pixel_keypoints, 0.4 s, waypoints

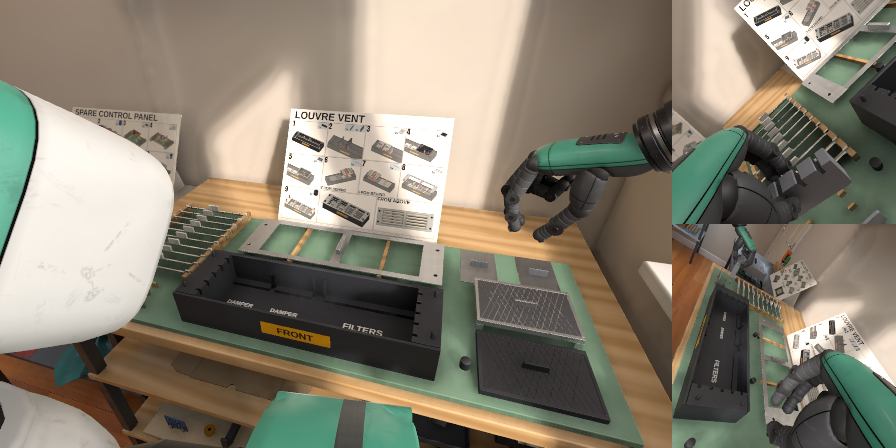R 241 2 440, -13 77 62, -75 -49 45, 14, tips 15 33 124, 24 61 125, 6 61 125, -10 41 66, -21 39 60. L -403 25 660, 4 81 59, -45 54 -71, 11, tips 15 -33 124, 23 -59 125, 6 -59 125, -10 -41 57, -21 -40 52. Base. Camera 499, -1 -85 -52

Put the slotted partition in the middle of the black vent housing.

R746367501707512498676490503t500500500i500500500m500500500r500500500l500500500 L284417449305511461316504446t502479492i499510497m500511495r499499499l500499499
